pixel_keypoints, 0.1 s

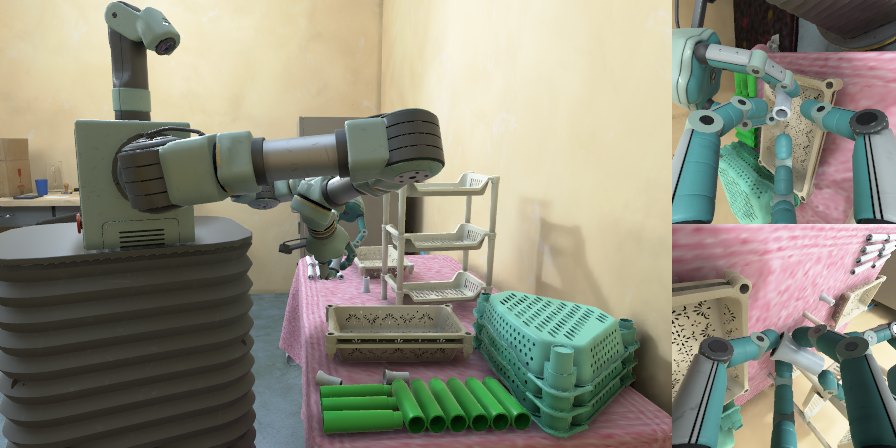R -2 100 1093, 16 60 78, 33 -78 53, 15, tips 0 -13 146, 15 8 146, -14 8 145. L 8 47 1128, -17 82 -55, -61 35 71, 35, tips 0 26 146, 22 -13 147, -22 -13 146. Base. Camera 459, 1 -98 -17

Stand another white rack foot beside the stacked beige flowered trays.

R489518500497569503499558496t499504498i490497495m511496495 L510468500496532498508523502t500500500i500500500m500500500 B500500500
